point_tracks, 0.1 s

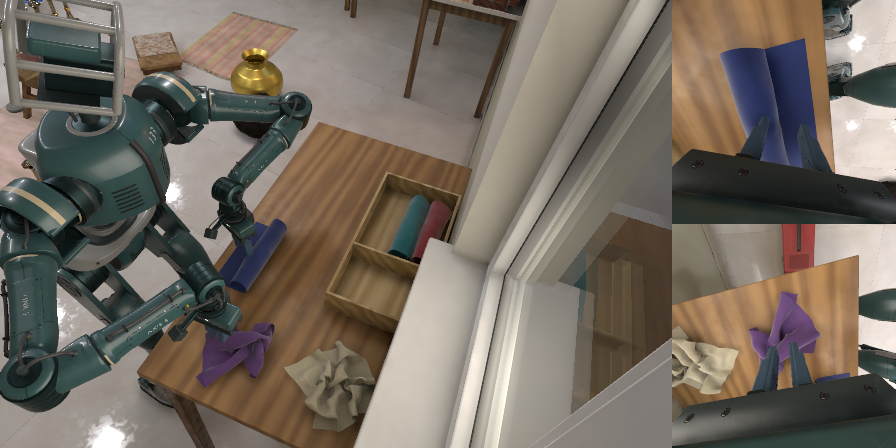R -258 242 1029, -7 65 76, -92 -33 20, 16. L -257 64 1302, 4 68 73, -67 -52 53, 40. Base. Camera 1102, 6 -65 -76
0: (209.8, 305.0, 0.938)
1: (224.5, 336.3, 1.026)
2: (210.2, 330.1, 1.033)
10: (233.9, 215.9, 1.215)
11: (236.6, 240.0, 1.318)
12: (248.8, 251.9, 1.286)
base: (0.000, 0.000, 0.000)

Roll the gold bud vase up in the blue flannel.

0: (209.9, 305.0, 0.938)
1: (224.6, 336.4, 1.026)
2: (210.2, 330.1, 1.033)
10: (232.9, 215.8, 1.218)
11: (235.3, 239.9, 1.321)
12: (247.4, 251.8, 1.289)
